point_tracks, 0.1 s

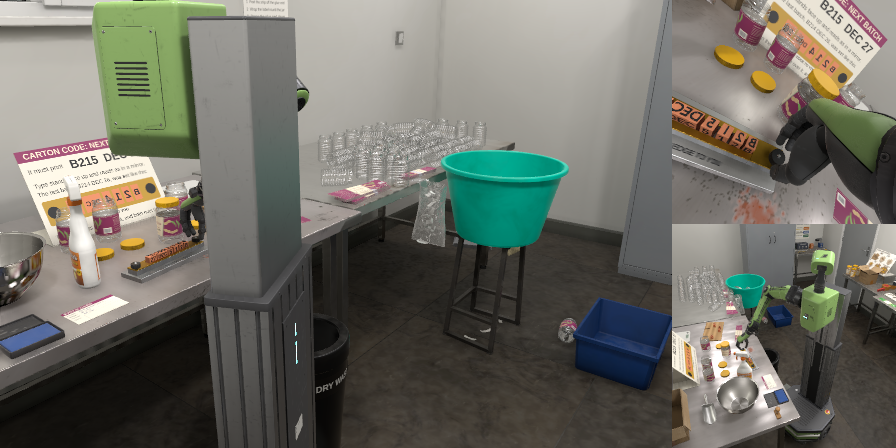R -401 26 1615, 2 93 36, -77 -21 60, 30, tips 15 24 125, 24 69 125, 6 69 126, -10 40 66. Base. Camera 614, -1 -94 -33
0: (190.1, 192.3, 1.572)
1: (200.2, 234.2, 1.600)
2: (189.4, 230.3, 1.630)
3: (0.015, 0.024, 0.125)
4: (0.024, 0.069, 0.125)
5: (0.006, 0.069, 0.126)
6: (-0.010, 0.040, 0.066)
base: (0.000, 0.000, 0.000)

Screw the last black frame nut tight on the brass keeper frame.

0: (189.5, 192.9, 1.565)
1: (203.1, 232.7, 1.609)
2: (187.2, 231.2, 1.621)
3: (0.016, 0.024, 0.125)
4: (0.024, 0.069, 0.126)
5: (0.006, 0.069, 0.125)
